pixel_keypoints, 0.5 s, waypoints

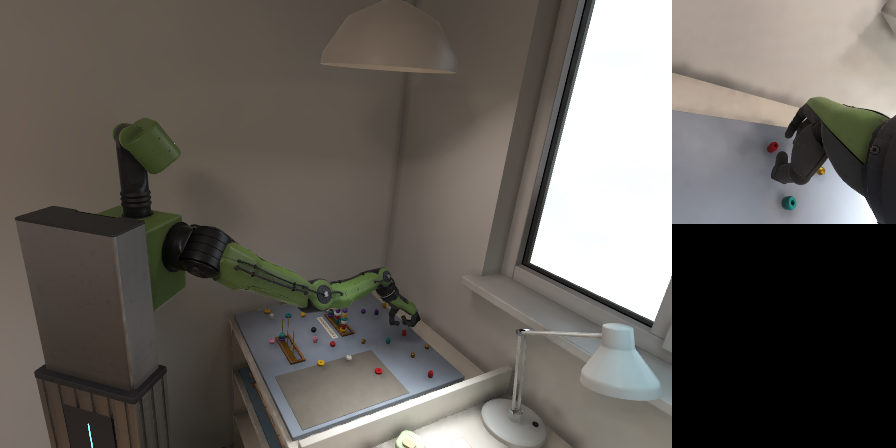R 239 366 1440, -5 94 33, 100 5 -1, 14, tips 17 26 107, 17 68 108, 6 43 74, -10 40 66. Base. Camera 1624, 7 -94 -33

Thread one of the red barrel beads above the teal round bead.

R568613504562657504568657504t500500500i500500500m500500500r500500500 B500500500
